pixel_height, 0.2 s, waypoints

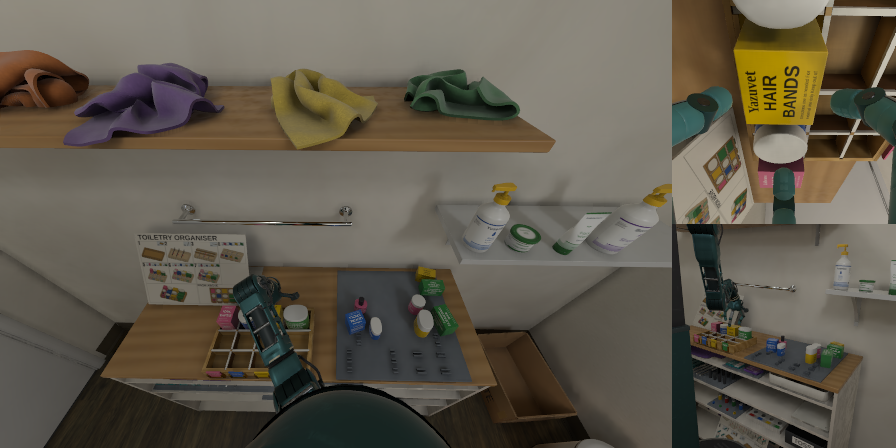R -250 757 360, -28 96 -1, -46 -15 -87, 80, tips 0 -50 152, 40 23 152, -42 24 152. Base. Head 8 44. Camera 884, 0 69 72, 100 0 0

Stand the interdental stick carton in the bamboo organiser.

R266305132496522499504t500500500i504502500m498501500
